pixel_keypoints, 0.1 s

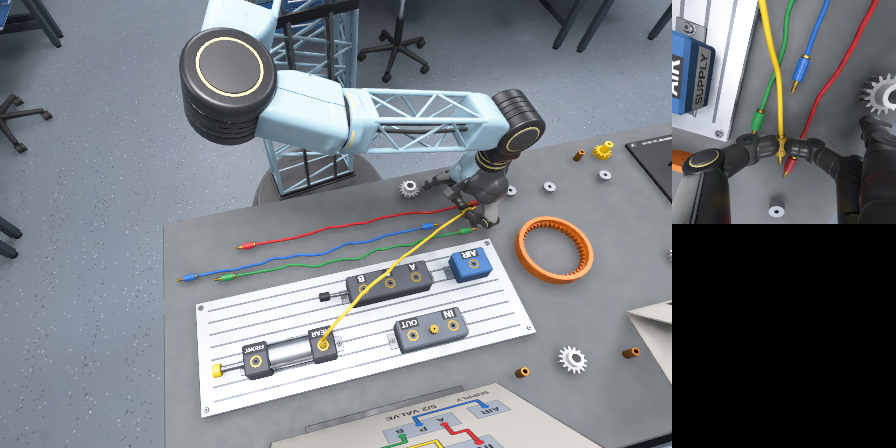R 296 -30 889, 0 51 86, -49 -75 45, 4, tips 0 -18 160, 30 104 172, 0 10 159, -30 103 173. Base. Camera 781, -2 -51 -86

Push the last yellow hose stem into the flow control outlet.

R651424463633481466628473462t500521486i500496502m500472479r500496502 B500500500
